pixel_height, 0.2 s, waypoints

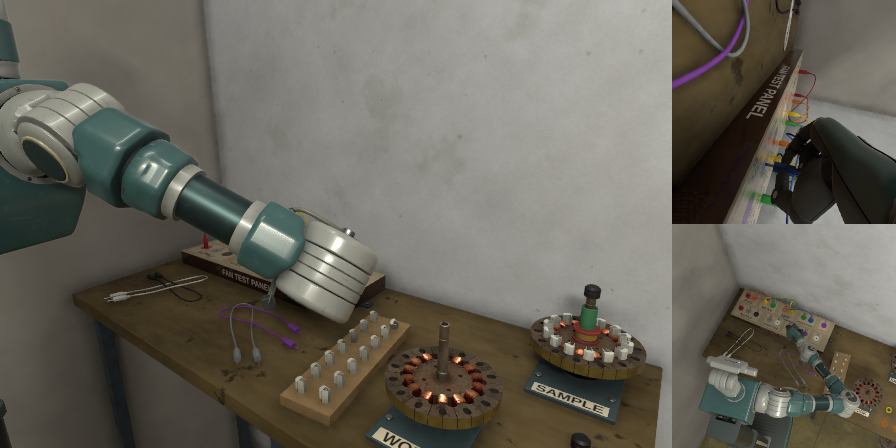R -115 376 957, 44 49 75, -84 -8 54, 2, tips 17 34 106, 19 57 108, 7 45 63, -10 43 56, -22 42 51. Base. Camera 439, -1 28 96, 100 3 0

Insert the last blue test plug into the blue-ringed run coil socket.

R293265059496500502498t501505498i501494497m500500501r500500500l501500501 B500500500
